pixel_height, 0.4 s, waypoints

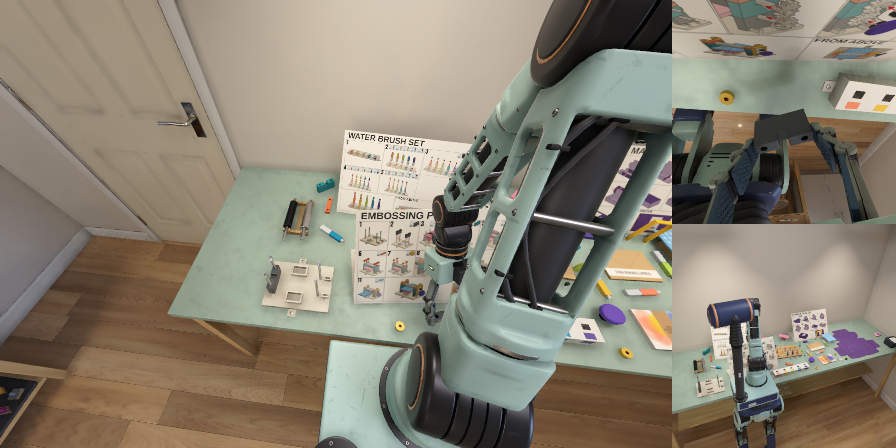R 275 630 200, 14 89 -44, 95 0 30, 75. Base. Head 6 53. Camera 756, 0 80 60, 100 0 0

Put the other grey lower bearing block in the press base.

R395286172506448504492
